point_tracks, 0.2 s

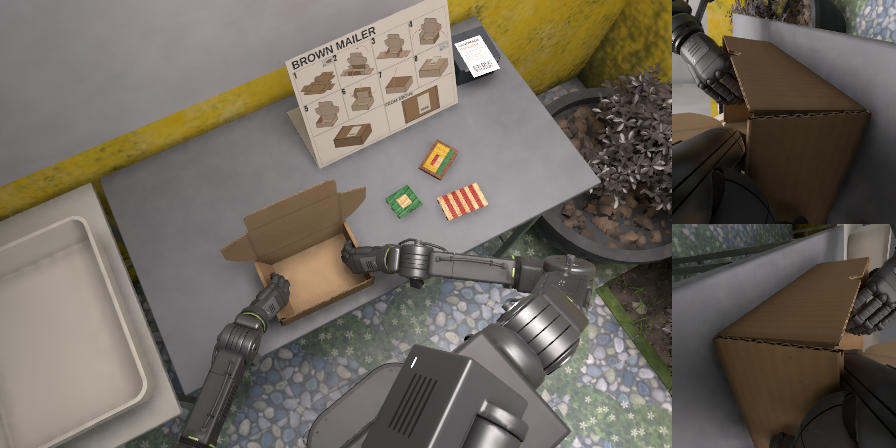R 50 67 1302, -18 -34 92, -92 40 -3, 4, tips 8 32 102, 15 49 103, 3 49 105, -10 48 102, -23 48 91. L -156 154 1258, -32 -29 90, -89 43 -17, 29, tips 13 -25 103, 18 -68 105, 3 -64 105, -11 -62 102, -23 -63 92. Base. Camera 2050, 0 -36 -93
0: (368.1, 273.0, 1.191)
1: (360.6, 249.3, 1.302)
2: (351.4, 253.3, 1.301)
3: (0.008, 0.032, 0.102)
4: (0.015, 0.049, 0.103)
5: (0.003, 0.049, 0.105)
6: (-0.010, 0.048, 0.102)
7: (-0.023, 0.048, 0.091)
10: (278.9, 312.9, 1.150)
11: (257.5, 294.8, 1.254)
12: (276.8, 285.2, 1.262)
13: (0.013, -0.025, 0.103)
14: (0.018, -0.068, 0.105)
15: (0.003, -0.064, 0.105)
16: (-0.011, -0.062, 0.102)
17: (-0.023, -0.063, 0.092)
base: (0.000, 0.000, 0.000)

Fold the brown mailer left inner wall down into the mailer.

0: (367.9, 272.7, 1.192)
1: (359.7, 249.4, 1.303)
2: (352.0, 252.8, 1.302)
3: (0.018, 0.068, 0.079)
4: (0.017, 0.033, 0.096)
5: (0.004, 0.038, 0.100)
6: (-0.010, 0.044, 0.101)
7: (-0.023, 0.047, 0.091)
10: (278.7, 312.5, 1.151)
11: (261.6, 292.5, 1.257)
12: (272.5, 287.0, 1.261)
13: (0.013, -0.031, 0.102)
14: (0.018, -0.062, 0.104)
15: (0.003, -0.059, 0.104)
16: (-0.011, -0.061, 0.102)
17: (-0.023, -0.061, 0.092)
